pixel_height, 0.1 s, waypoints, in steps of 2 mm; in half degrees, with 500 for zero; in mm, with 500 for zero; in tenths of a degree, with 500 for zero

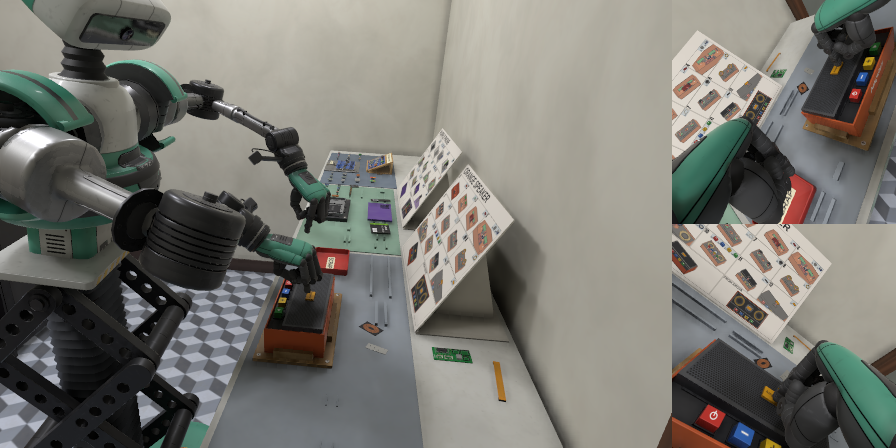R -33 455 787, 30 95 -1, 95 -30 -6, 0, tips 21 44 80, 18 46 124, 6 44 75, -10 40 67, -22 39 60. L -46 416 1008, 0 100 0, -77 0 64, 0, tips 21 -44 81, 17 -48 125, 6 -44 74, -10 -40 66, -22 -39 60. Base. Camera 1347, 2 37 93, 100 -5 0

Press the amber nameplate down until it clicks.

R310282453502500535500t501501501i500501500m500500500r500499500l501500501 L306227466500500500500t500500500i499499500m500500500r500500500l500500500 B500499500
